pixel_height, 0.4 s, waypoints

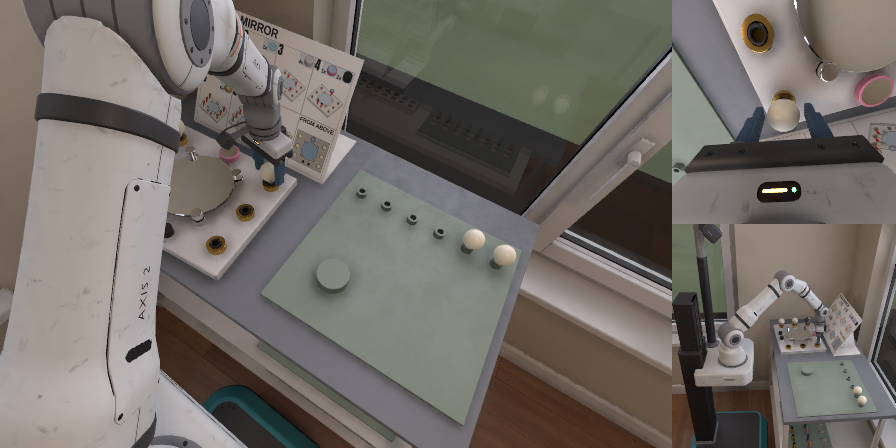R -103 595 542, 0 100 1, -74 0 67, 57. Base. Camera 671, 7 82 56, 100 -8 0

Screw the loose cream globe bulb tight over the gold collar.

R269171075500396499500
